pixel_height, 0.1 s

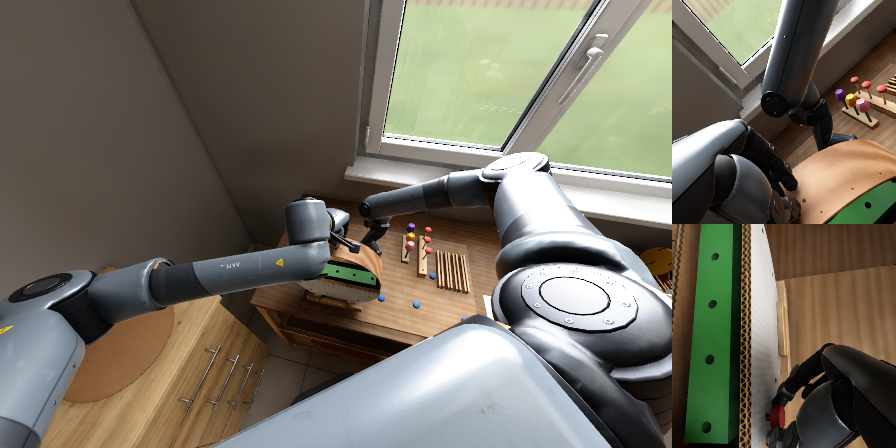R 130 686 371, 28 58 -77, -58 74 34, 7, tips 16 31 123, 25 63 124, 6 45 64, -14 43 56. L 5 489 340, 1 100 0, -35 0 -94, 5, tips 17 -36 124, 24 -58 124, 6 -58 124, -13 -40 67. Base. Head -22 51. Camera 820, 0 77 63, 100 0 0

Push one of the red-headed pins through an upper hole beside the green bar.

R373266132500500500493t505521492i498478491m500500500r500500500 L336243321500500500503t499503501i500500500m500500500r500500500 B500500500 E500500
